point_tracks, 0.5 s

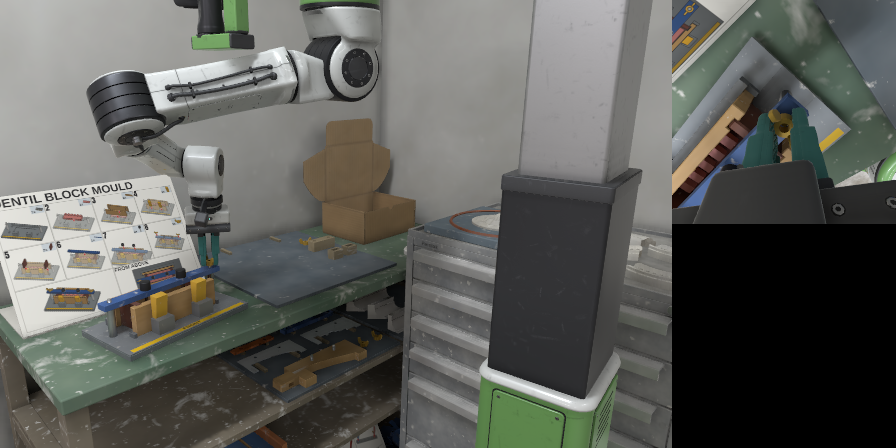R -290 79 1234, -5 92 38, 96 -6 27, 16. Base. Camera 515, 0 -96 -27
0: (206.2, 208.5, 1.189)
1: (200.3, 258.1, 1.230)
2: (216.3, 256.9, 1.239)
base: (0.000, 0.000, 0.000)

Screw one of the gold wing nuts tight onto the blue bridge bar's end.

0: (200.8, 208.7, 1.189)
1: (203.9, 257.0, 1.238)
2: (211.0, 258.4, 1.230)
